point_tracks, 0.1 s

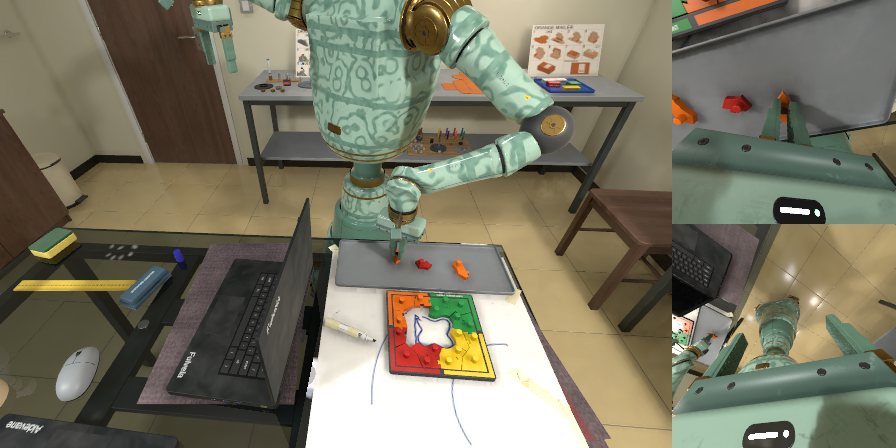R -285 -399 800, 3 78 63, -65 -46 60, 110. L 162 77 855, 3 78 62, -85 -30 42, 11. Base. Camera 1390, -3 -78 -63
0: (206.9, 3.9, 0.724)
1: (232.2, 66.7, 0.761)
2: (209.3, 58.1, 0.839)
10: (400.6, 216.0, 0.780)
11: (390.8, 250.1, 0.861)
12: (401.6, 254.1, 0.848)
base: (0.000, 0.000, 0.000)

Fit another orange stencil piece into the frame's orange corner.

0: (206.9, 3.8, 0.725)
1: (232.2, 66.6, 0.761)
2: (209.3, 58.0, 0.839)
10: (404.7, 210.0, 0.747)
11: (395.0, 245.7, 0.829)
12: (404.0, 250.2, 0.815)
